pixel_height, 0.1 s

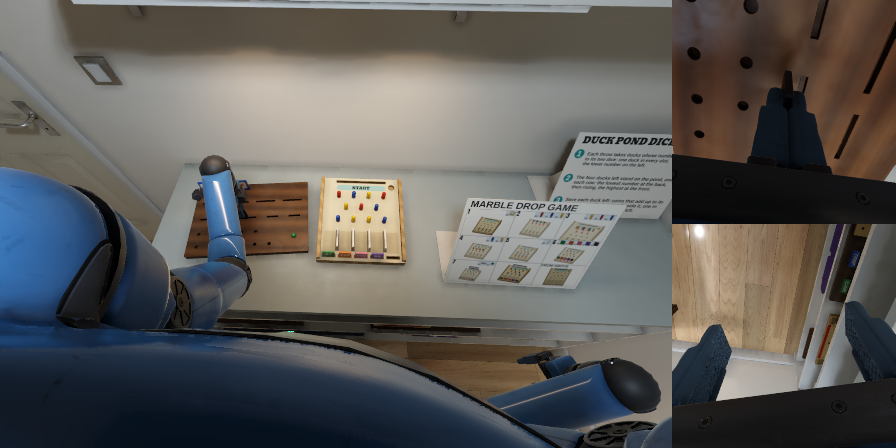R 479 749 -2, 0 100 0, -31 0 95, 94. L -327 792 501, 0 100 1, -5 -1 100, 5. Base. Camera 876, 0 87 50, 100 0 0

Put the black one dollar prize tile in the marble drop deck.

R538383127 L254215086499501500495 B500500500
